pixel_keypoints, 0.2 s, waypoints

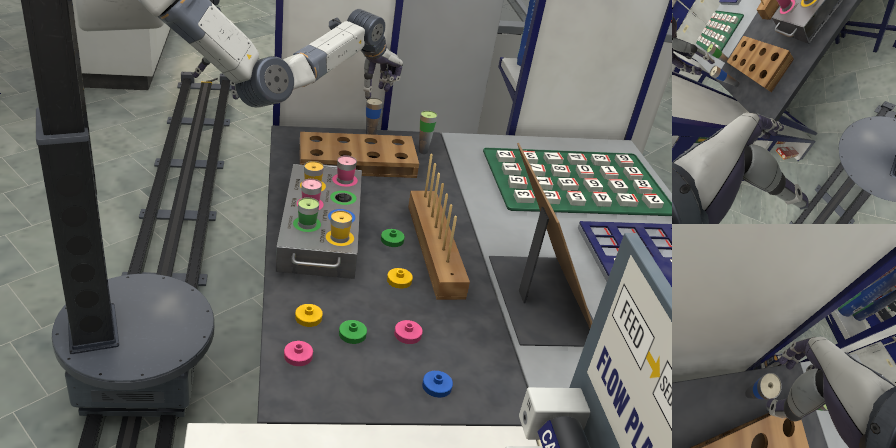R 104 -347 1934, -7 82 57, 60 -42 68, 56, tips 15 11 125, 24 82 125, 7 82 125, -10 41 66, -22 40 59. L -305 -358 1922, -34 71 61, -89 -45 3, 96, tips 15 12 123, 21 -106 124, 4 -106 125, -13 -107 122, -28 -104 102. Base. Camera 953, 7 -82 -57

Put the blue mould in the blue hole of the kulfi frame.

R544237502530311501547295503t500500500i500500500m500500500r500500500l501500500 L393230500 B500500500
